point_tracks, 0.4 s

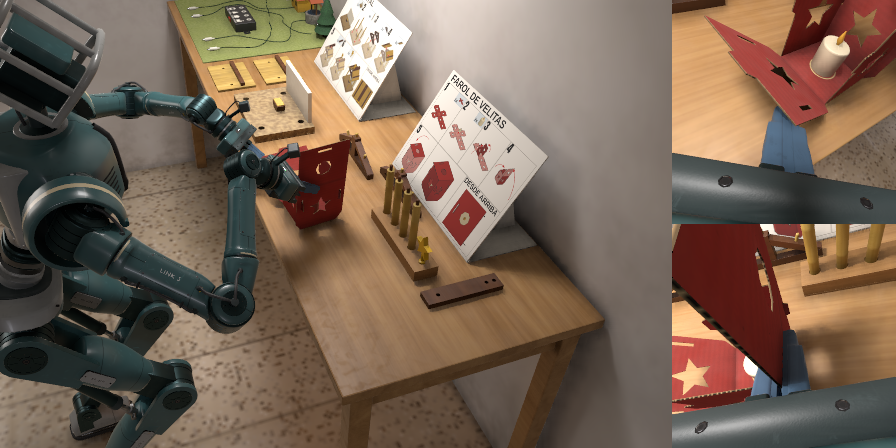R -53 -84 1501, 68 17 72, 48 64 -60, 1. L -178 -153 1660, 75 63 18, -32 59 -74, 0. Base. Camera 1025, 3 -77 -64
0: (273.0, 175.2, 1.415)
1: (309.7, 183.8, 1.507)
2: (314.0, 189.4, 1.494)
10: (228.5, 131.9, 1.638)
11: (263.7, 164.9, 1.652)
12: (266.8, 160.8, 1.667)
base: (0.000, 0.000, 0.000)

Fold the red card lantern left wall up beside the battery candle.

0: (270.4, 171.6, 1.422)
1: (307.6, 181.7, 1.513)
2: (311.6, 186.5, 1.500)
10: (249.5, 123.6, 1.626)
11: (279.5, 161.2, 1.625)
12: (284.1, 157.6, 1.638)
